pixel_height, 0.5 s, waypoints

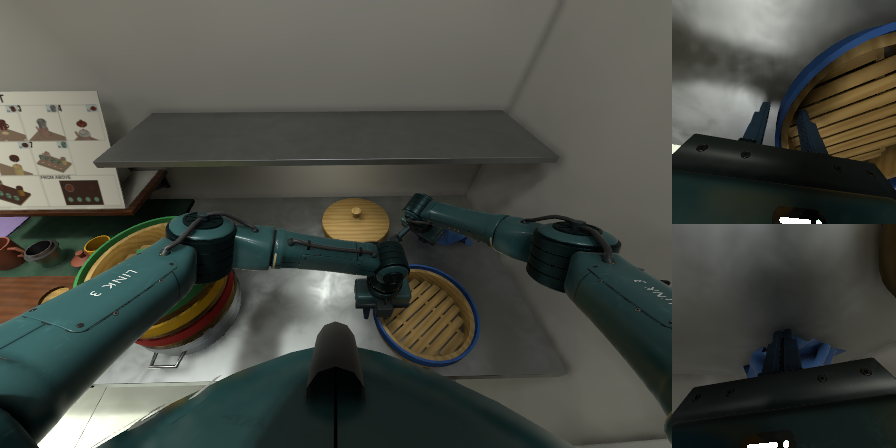R 276 594 515, 35 88 31, -66 0 75, 2. L 97 573 260, 1 100 0, 100 -1 2, 38. Base. Head 0 46. Camera 609, 0 72 70, 100 0 0

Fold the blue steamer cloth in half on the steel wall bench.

R424238036500501499498 L376306072500497501496 B500500500 E501500
